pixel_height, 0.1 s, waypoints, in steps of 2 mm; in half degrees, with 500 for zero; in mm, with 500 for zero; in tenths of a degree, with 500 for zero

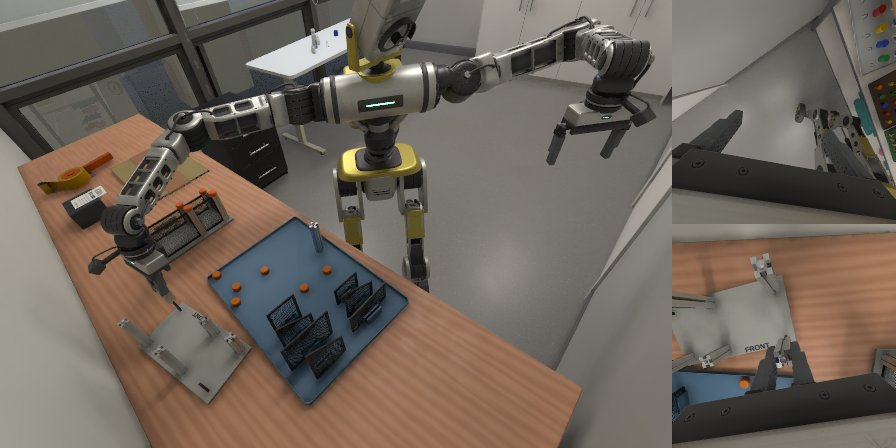R -525 612 451, -9 99 -14, -85 0 53, 19. L 501 482 634, 0 100 0, -100 0 -2, 110. Base. Camera 1551, -9 70 71, 99 13 0

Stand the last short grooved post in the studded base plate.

R160288468500501500481 L578154534 B499500500
